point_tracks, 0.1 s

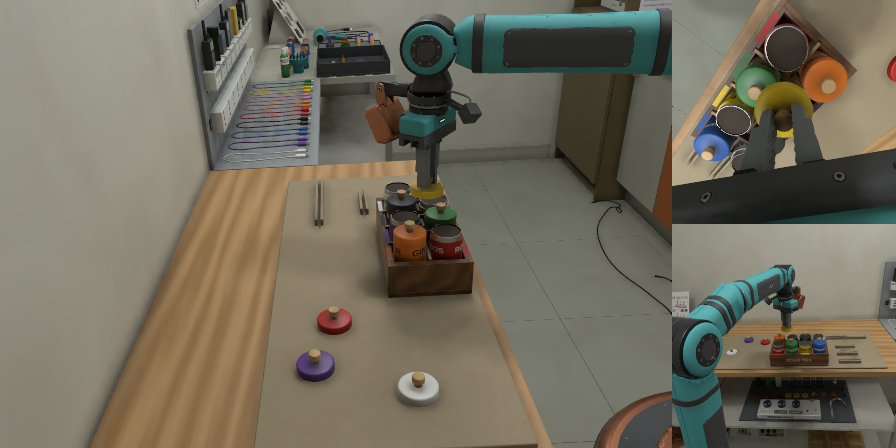R 156 -78 1030, 5 89 46, -60 40 -70, 16. Camera 1466, -5 -88 -47
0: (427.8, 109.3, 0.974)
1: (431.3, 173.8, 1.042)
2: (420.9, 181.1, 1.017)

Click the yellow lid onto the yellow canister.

0: (433.9, 105.6, 1.037)
1: (434.8, 167.9, 1.101)
2: (429.5, 171.7, 1.087)
